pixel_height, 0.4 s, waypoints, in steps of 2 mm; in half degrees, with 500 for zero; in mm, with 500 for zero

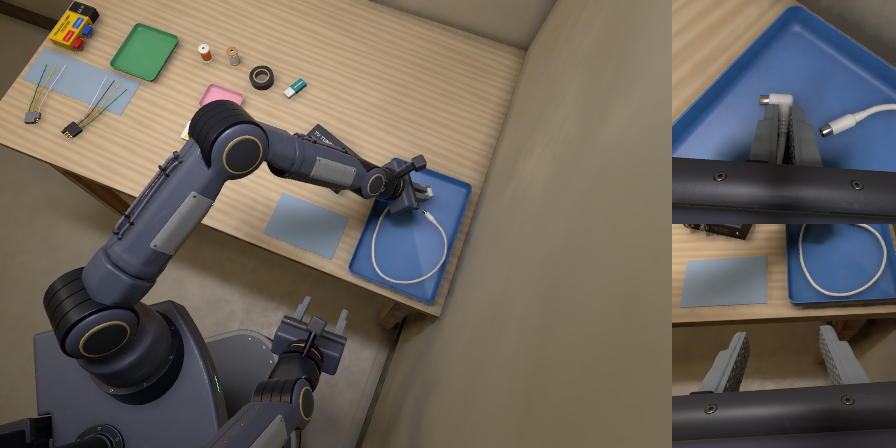R -18 842 111, 24 70 67, 94 0 -34, 60. L 202 988 397, 67 73 14, 21 0 -98, 9. Camera 1792, 0 95 31, 100 0 0

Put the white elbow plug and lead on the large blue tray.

R323310475501500501500 L421193402500500500517
